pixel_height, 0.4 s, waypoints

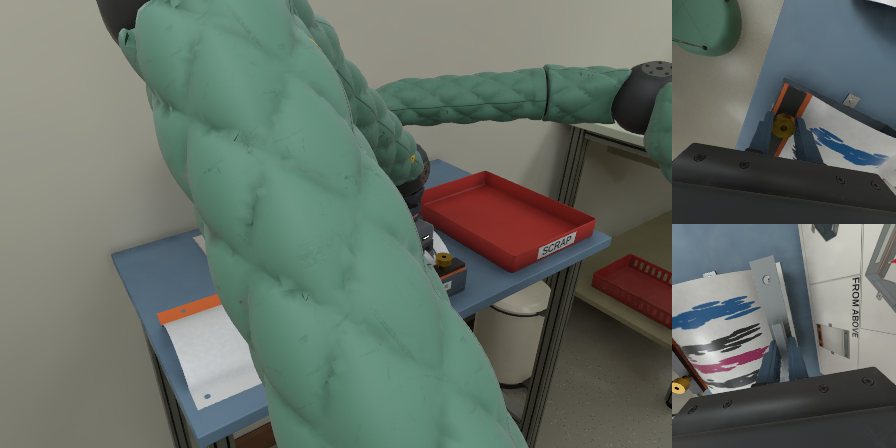R 25 487 943, 0 100 -1, -53 1 85, 11. L 94 519 727, 1 100 0, -68 0 73, 28. Base. Camera 597, -1 49 87, 100 2 0

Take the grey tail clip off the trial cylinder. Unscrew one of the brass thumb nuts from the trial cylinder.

R354203115501505500489 L395278077500503500513 B500500500
